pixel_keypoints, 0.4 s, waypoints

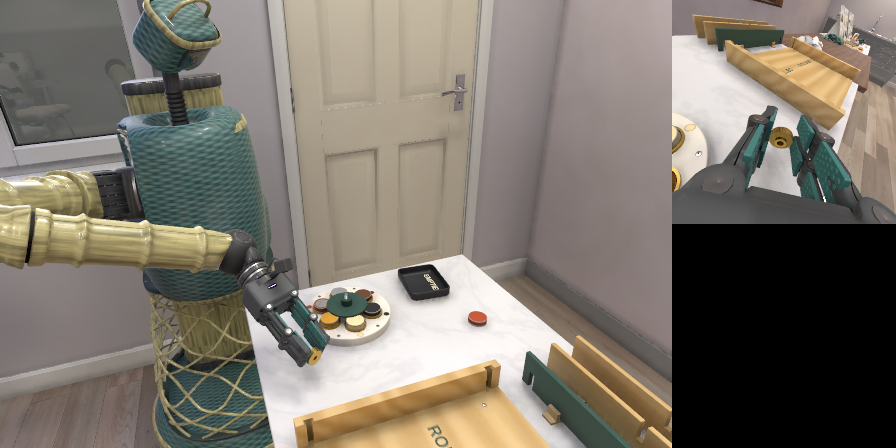R -46 207 752, 64 66 -39, -72 32 -62, 29. Camera 574, -6 -90 -43

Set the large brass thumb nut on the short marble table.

R430628519481686498463704506
